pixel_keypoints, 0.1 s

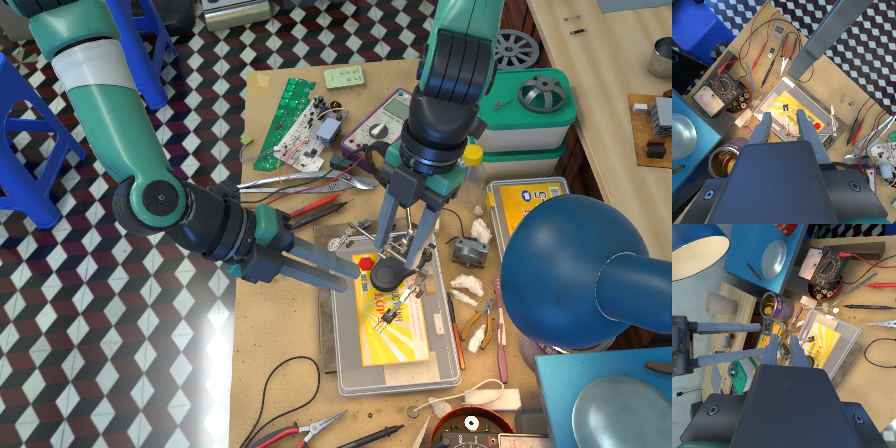R 9 63 731, 80 35 49, -57 67 47, 16. L 75 30 749, -17 74 65, -76 -52 39, 36. Base. Camera 962, -6 -53 -84

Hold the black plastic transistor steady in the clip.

R424545533 L584440533 B500500500
